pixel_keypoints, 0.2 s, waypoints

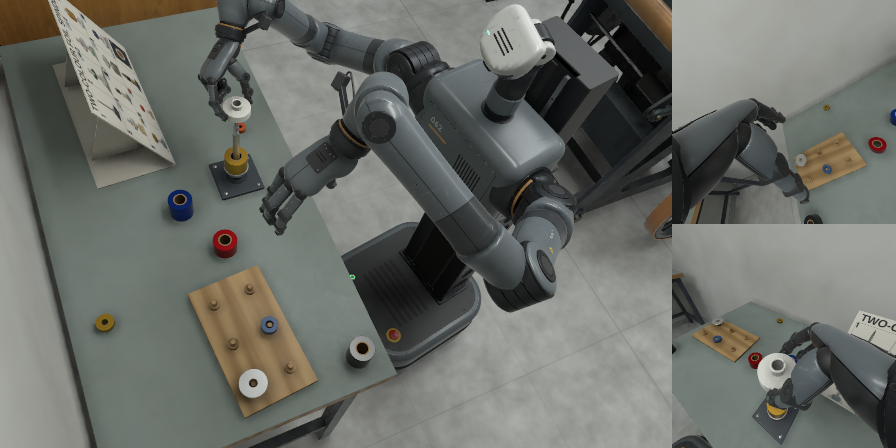R -219 -252 1290, 26 76 59, -75 54 -37, 35, tips 17 11 124, 27 80 125, 6 45 64, -14 43 57. L -57 -43 972, -14 49 86, 82 -43 38, 96, tips 17 13 122, 29 -106 123, 6 -107 125, -18 -107 121. Base. Camera 2058, 14 -49 -86

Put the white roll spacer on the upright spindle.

R377254510405325507389337512t502514499i499487498m500500500r500500500 L471394500
